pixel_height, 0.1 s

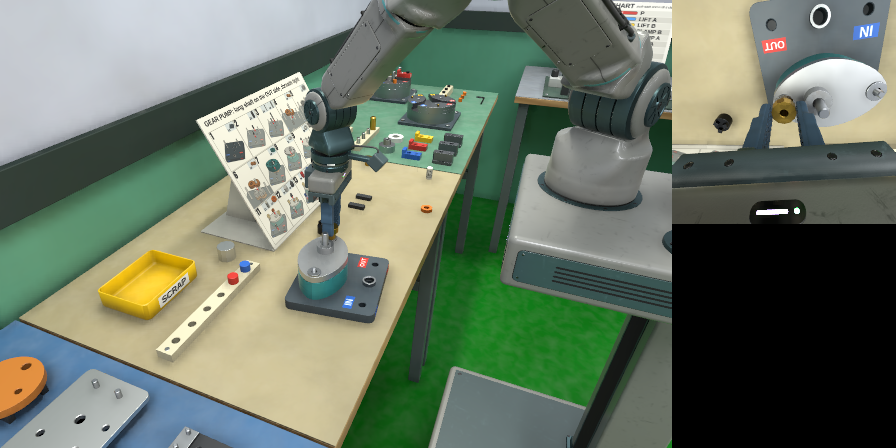R -11 451 733, 0 100 0, -30 0 -95, 27. Base. Camera 550, 0 52 85, 100 0 0

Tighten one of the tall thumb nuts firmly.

R331224098500517500491 B500500500
